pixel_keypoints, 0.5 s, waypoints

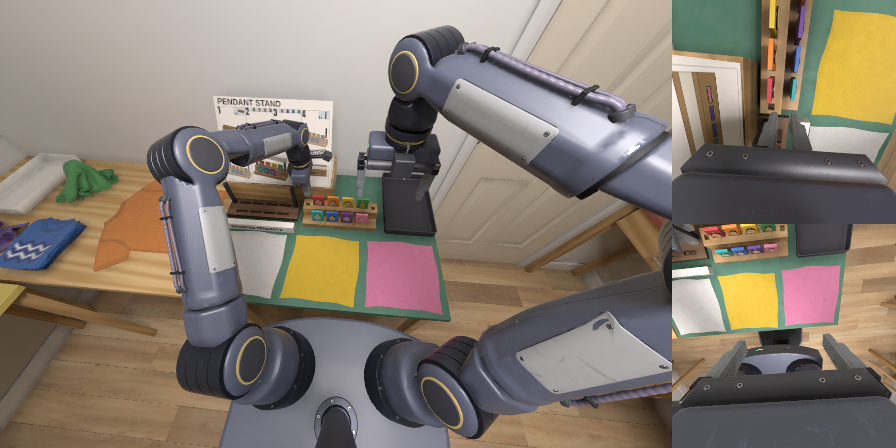R 110 -66 458, 0 57 82, 100 7 -5, 110. L -101 -120 801, 7 57 81, -9 82 -57, 18. Base. Head 5 55. Camera 759, 0 -57 -82

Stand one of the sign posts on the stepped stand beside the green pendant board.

R566373501521447501584453501 L439394542453440529456427535 B500500500 E500500
